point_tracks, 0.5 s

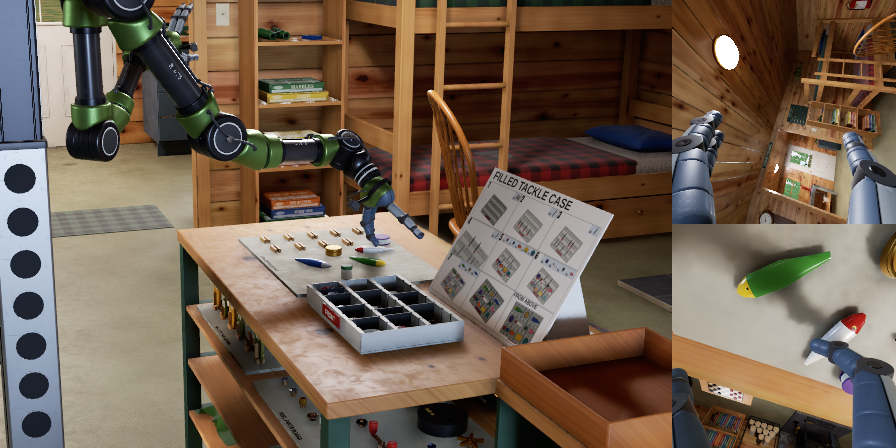R 126 35 2417, 27 92 27, -67 -3 75, 126, tips 0 -104 126, 12 36 146, -12 74 146. L -410 -537 2881, 35 -51 79, 9 85 51, 126, tips 0 75 145, 12 -74 147, -12 -74 147. Base. Camera 718, 1 -97 -26
0: (375.2, 190.3, 2.384)
1: (410.7, 239.0, 2.362)
2: (367.0, 236.7, 2.471)
3: (0.000, -0.104, 0.126)
4: (0.012, 0.036, 0.146)
5: (-0.012, 0.074, 0.146)
10: (168.7, 48.0, 2.787)
11: (193.3, 56.3, 2.919)
12: (184.7, 6.9, 2.844)
13: (0.000, 0.075, 0.145)
14: (0.012, -0.074, 0.147)
15: (-0.012, -0.074, 0.147)
base: (0.000, 0.000, 0.000)

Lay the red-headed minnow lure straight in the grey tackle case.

0: (375.4, 198.3, 2.384)
1: (411.0, 247.1, 2.364)
2: (366.8, 244.1, 2.472)
3: (0.000, -0.103, 0.127)
10: (168.6, 48.0, 2.787)
11: (193.3, 56.2, 2.919)
12: (184.7, 6.9, 2.844)
